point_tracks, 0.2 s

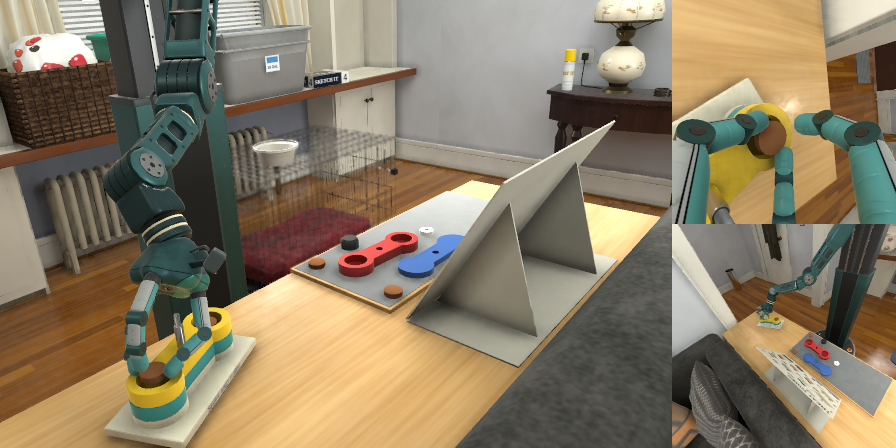R -226 169 664, -11 92 -38, -93 -22 -28, 31, tips 0 -25 152, 17 10 151, -23 13 153. Base. Camera 490, -5 -92 -38
0: (170.7, 267.8, 0.709)
1: (170.4, 364.8, 0.671)
2: (127.2, 358.4, 0.657)
3: (0.000, -0.025, 0.152)
4: (0.017, 0.010, 0.151)
5: (-0.023, 0.013, 0.153)
base: (0.000, 0.000, 0.000)

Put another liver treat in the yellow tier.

0: (170.8, 267.9, 0.709)
1: (170.7, 364.9, 0.671)
2: (127.3, 358.5, 0.657)
3: (0.000, -0.026, 0.152)
4: (0.018, 0.010, 0.150)
5: (-0.024, 0.013, 0.153)
